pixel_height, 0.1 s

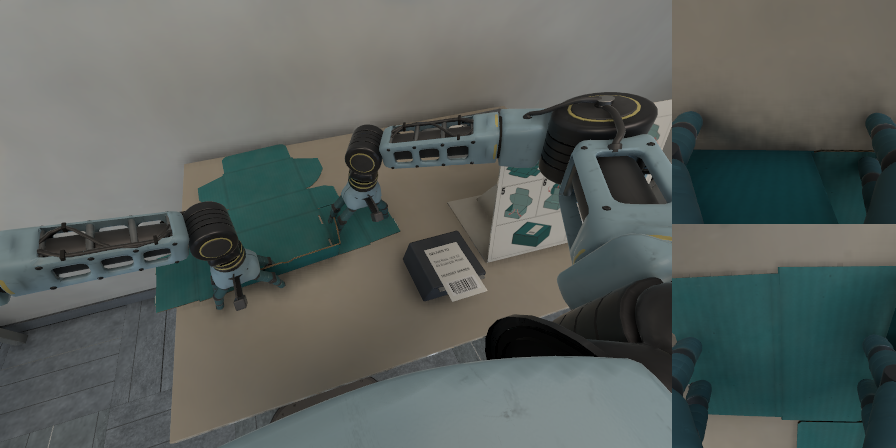R 57 537 404, 1 100 7, -93 3 -36, 112, tips 18 -66 131, 19 65 132, -19 66 131, -19 -66 131. L -189 553 227, 0 100 1, -93 0 -36, 112, tips 18 66 131, 19 -66 131, -19 -66 131, -19 67 131. Base. Head -20 54. Camera 566, 0 81 58, 100 0 0

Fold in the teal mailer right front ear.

R344220026493500501500i500502499m500500500r500500500 L249287008499500500500t500500500i500499500m500500500r500493503 B500500500
